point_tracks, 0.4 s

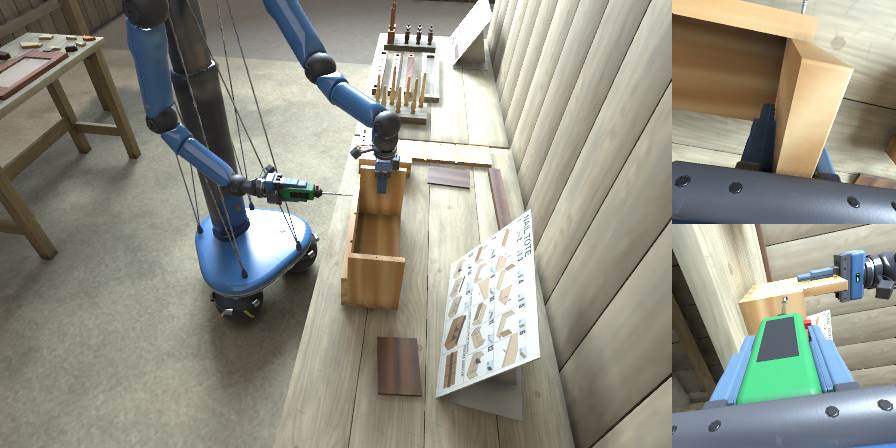R -106 -107 1421, 99 9 -10, 0 -72 -69, 46. L 145 -117 1366, 1 72 69, 12 -69 71, 20. Base. Camera 993, -1 -72 -69
0: (266.9, 187.4, 1.433)
1: (303.2, 198.0, 1.444)
2: (302.1, 182.5, 1.399)
10: (383.6, 154.2, 1.283)
11: (381.2, 181.9, 1.380)
12: (380.6, 189.8, 1.352)
base: (0.000, 0.000, 0.000)

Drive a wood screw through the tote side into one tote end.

0: (271.4, 187.6, 1.428)
1: (307.7, 197.0, 1.436)
2: (306.8, 183.7, 1.397)
10: (381.1, 157.3, 1.291)
11: (378.7, 186.5, 1.381)
12: (378.4, 190.5, 1.367)
base: (0.000, 0.000, 0.001)
